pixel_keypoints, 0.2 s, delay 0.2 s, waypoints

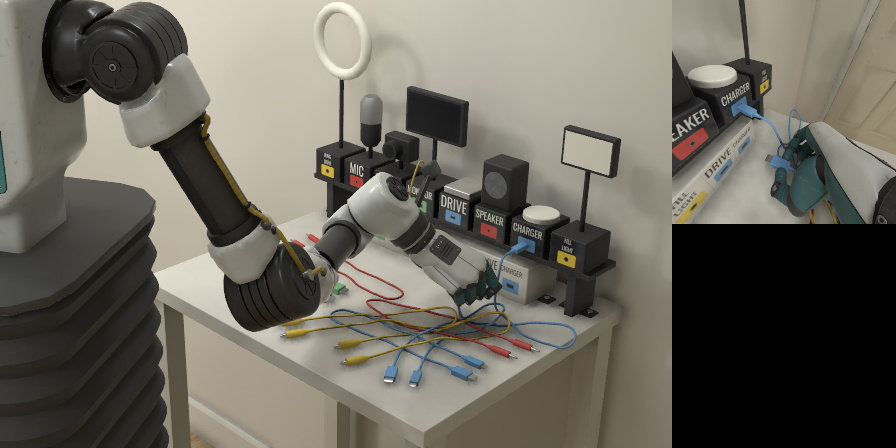R 216 109 1657, 31 64 70, 78 26 -57, 4, tips 19 33 107, 18 59 109, 6 45 62, -10 43 56, -22 42 51. Base. Camera 809, 1 -91 -41

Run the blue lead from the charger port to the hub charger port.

R635537517649607513659613514t501512494i502487492m500499501r499500501l501499501 B500500500
